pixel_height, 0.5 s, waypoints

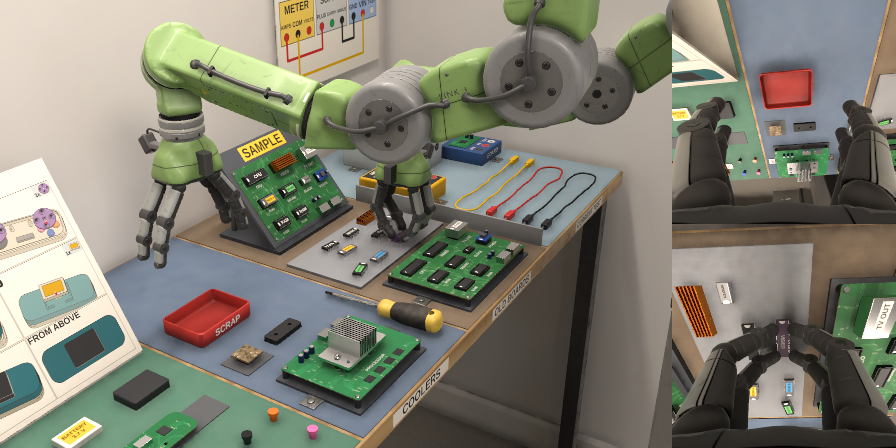R 100 621 1283, 0 100 0, 82 0 -57, 8, tips 18 -12 146, 18 12 147, -18 13 147, -18 -12 147. L -213 497 1021, 0 100 0, 66 0 75, 126, tips 18 74 147, 18 -74 147, -18 -74 147, -18 74 147. Base. Camera 647, -1 43 90, 100 3 0

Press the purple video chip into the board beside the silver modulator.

R402228024500500500492t500506499i500493499m500493499r500507499 L194235150500500500500 B500500500
